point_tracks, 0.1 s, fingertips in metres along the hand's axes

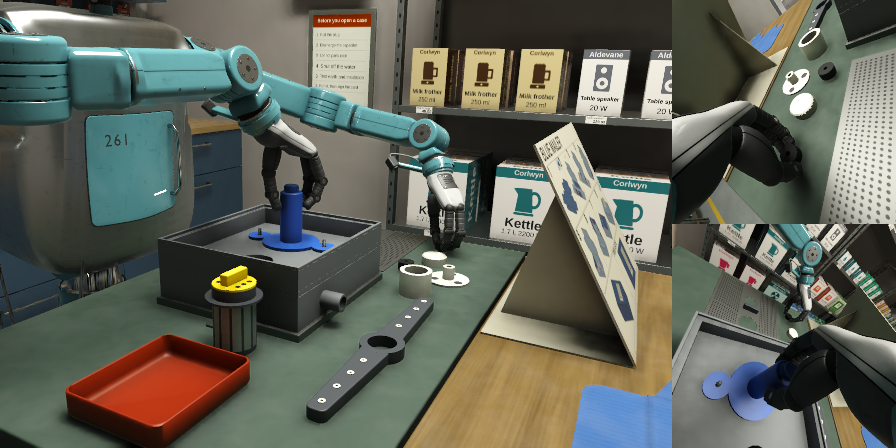R -72 -37 912, -3 96 27, 85 -12 52, 35, tips 15 22 125, 24 72 125, 6 73 125. L 214 36 1139, -3 96 27, -38 -26 89, 24, tips 16 -26 124, 24 -65 125, 7 -65 125. Base. Camera 348, 3 -96 -26
0: (290.6, 124.9, 0.880)
1: (274.5, 201.9, 0.898)
2: (305.1, 198.5, 0.927)
3 thumb: (0.015, 0.022, 0.125)
4 index: (0.024, 0.072, 0.125)
5 middle: (0.006, 0.073, 0.125)
10: (446.7, 182.1, 1.107)
11: (435.9, 237.7, 1.158)
12: (447.8, 243.9, 1.119)
13 thumb: (0.016, -0.026, 0.124)
14 index: (0.024, -0.065, 0.125)
15 middle: (0.007, -0.065, 0.125)
base: (0.000, 0.000, 0.000)

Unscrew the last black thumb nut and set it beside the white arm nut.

0: (290.6, 124.9, 0.880)
1: (276.9, 201.6, 0.900)
2: (302.9, 198.7, 0.924)
3 thumb: (0.015, 0.026, 0.125)
4 index: (0.024, 0.067, 0.125)
5 middle: (0.006, 0.068, 0.125)
10: (446.7, 182.0, 1.107)
11: (435.3, 237.4, 1.160)
12: (448.4, 244.2, 1.117)
13 thumb: (0.016, -0.024, 0.124)
14 index: (0.024, -0.067, 0.125)
15 middle: (0.007, -0.067, 0.125)
